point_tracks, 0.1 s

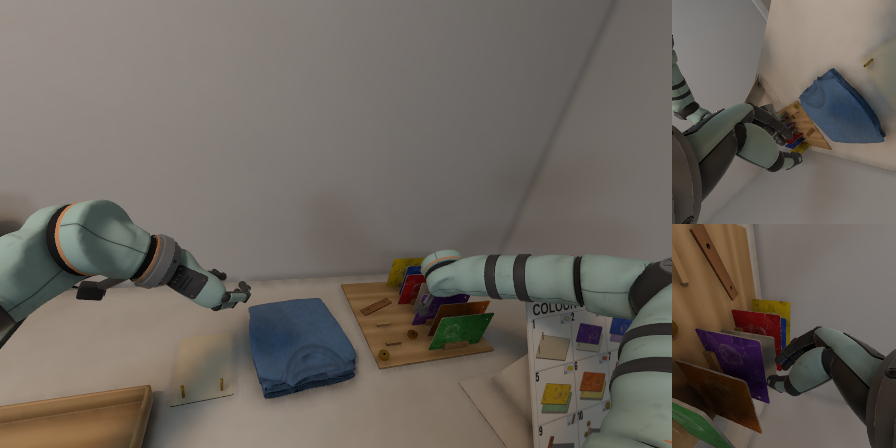R 256 154 724, 53 60 59, -30 -52 80, 18, tips 13 24 104, 18 54 105, 3 55 105. L -169 94 467, 12 7 99, -80 -58 14, 22, tips 13 -22 105, 18 -56 106, 3 -56 105. Base. Head -40 15. Camera 545, 15 -89 -43
0: (421.9, 259.8, 0.653)
1: (443.9, 291.1, 0.709)
2: (434.9, 280.4, 0.739)
3: (0.013, 0.024, 0.104)
4: (0.018, 0.054, 0.105)
5: (0.003, 0.055, 0.105)
10: (179.7, 295.9, 0.348)
11: (218.5, 274.7, 0.470)
12: (238.3, 290.6, 0.464)
13: (0.013, -0.022, 0.105)
14: (0.018, -0.056, 0.106)
15: (0.003, -0.056, 0.105)
base: (0.000, 0.000, 0.000)
head: (-0.699, 0.262)

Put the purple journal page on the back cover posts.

0: (421.4, 261.0, 0.655)
1: (443.3, 292.0, 0.711)
2: (434.5, 281.6, 0.741)
3: (0.013, 0.026, 0.104)
4: (0.018, 0.053, 0.105)
5: (0.003, 0.053, 0.105)
10: (179.6, 296.2, 0.348)
11: (218.4, 274.9, 0.470)
12: (238.1, 290.8, 0.464)
13: (0.013, -0.022, 0.104)
15: (0.003, -0.057, 0.105)
head: (-0.697, 0.262)
